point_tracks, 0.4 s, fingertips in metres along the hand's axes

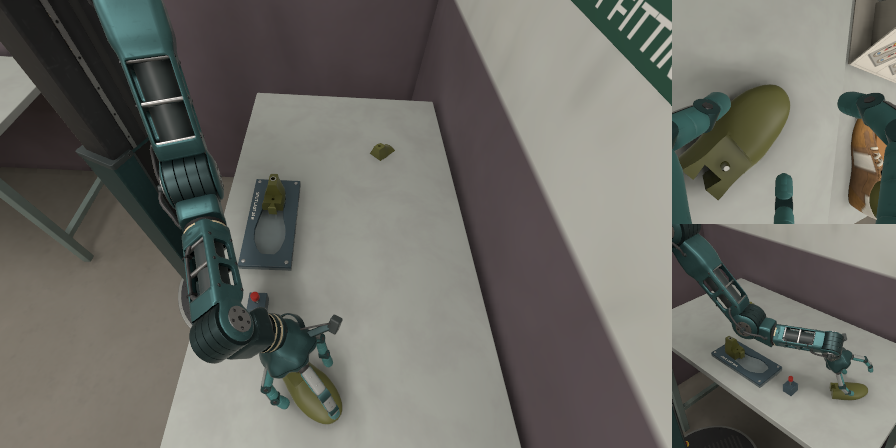R -39 300 573, 38 84 40, -36 53 -77, 104, tips 0 -60 153, 52 30 153, -52 30 152. Base. Camera 724, 4 -57 -82
0: (283.9, 343.2, 0.525)
1: (326.4, 359.1, 0.620)
2: (297.8, 423.1, 0.525)
3 thumb: (0.000, -0.060, 0.153)
4 index: (0.052, 0.030, 0.153)
5 middle: (-0.052, 0.030, 0.152)
base: (0.000, 0.000, 0.000)

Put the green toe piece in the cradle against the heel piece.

0: (284.5, 342.9, 0.527)
1: (326.7, 359.0, 0.622)
2: (298.0, 422.5, 0.528)
3 thumb: (0.000, -0.061, 0.152)
